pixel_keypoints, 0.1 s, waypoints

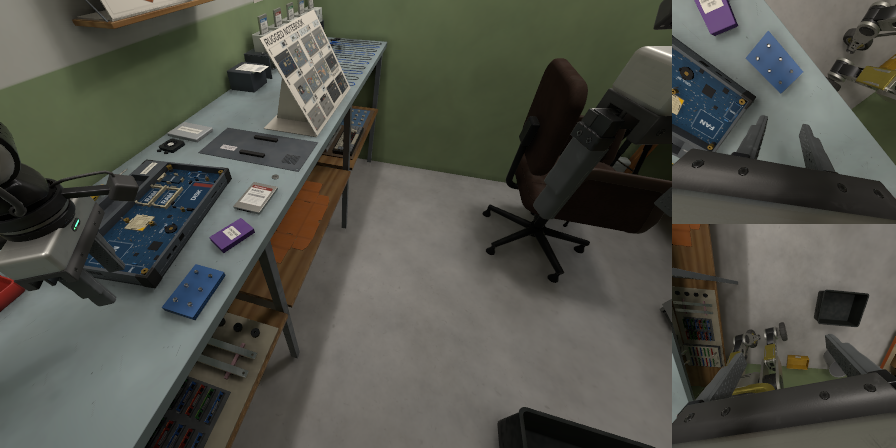R 257 -20 258, 0 69 73, 100 -2 2, 110. L -318 78 389, 0 68 73, 28 70 -66, 45. Base. Camera 1313, 0 -69 -72

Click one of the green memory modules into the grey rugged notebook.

R888248499705467499842464500 L207493499267613499279555499 B484499635
